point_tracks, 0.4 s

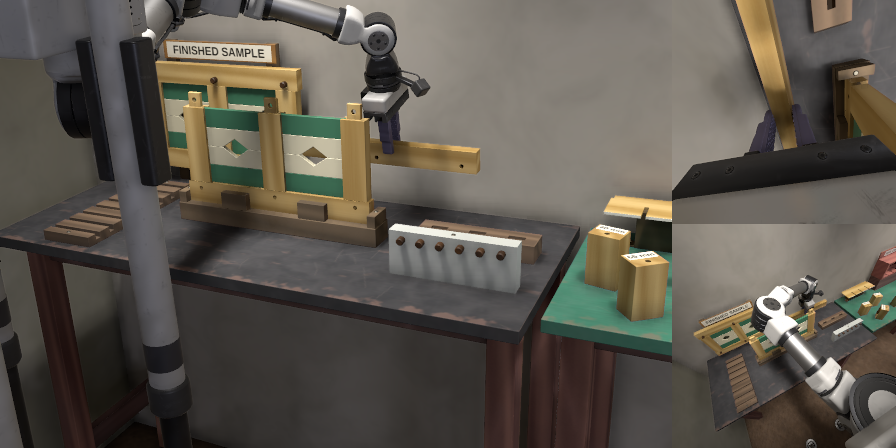R 108 -156 1645, 15 83 54, -44 54 -72, 24. Base. Camera 630, -4 -93 -37
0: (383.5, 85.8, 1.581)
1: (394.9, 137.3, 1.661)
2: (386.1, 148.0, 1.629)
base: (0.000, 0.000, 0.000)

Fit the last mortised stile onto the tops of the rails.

0: (344.6, 49.7, 1.558)
1: (353.0, 108.9, 1.623)
2: (348.5, 112.8, 1.608)
